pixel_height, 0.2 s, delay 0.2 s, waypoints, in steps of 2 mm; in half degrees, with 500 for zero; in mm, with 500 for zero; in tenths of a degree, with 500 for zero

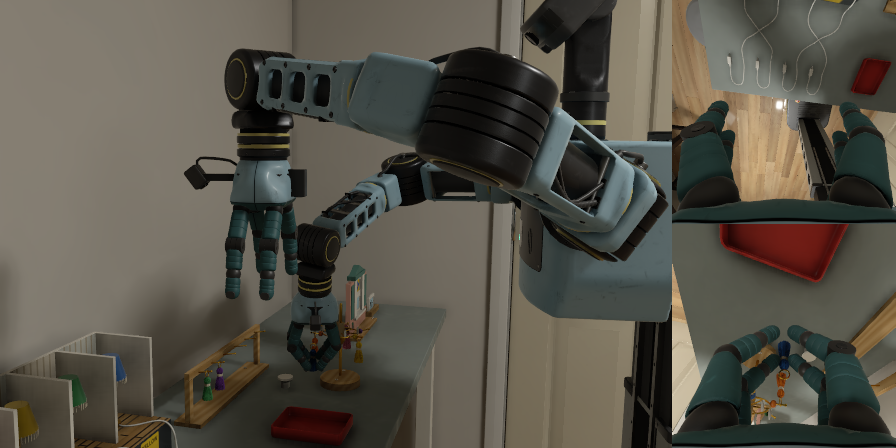R -37 401 1186, -2 98 20, -100 -1 -6, 7, tips 19 -12 131, 19 11 131, -19 12 131, -19 -12 131. L -81 160 768, 0 100 0, 14 0 99, 112, tips 19 66 131, 19 -66 131, -19 -66 131, -19 66 131. Base. Camera 1290, 0 13 99, 100 -1 0

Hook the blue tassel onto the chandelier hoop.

R327351448501539499499t500500500i500500500m500498500r500501500 L263273565500500500500 B500500500
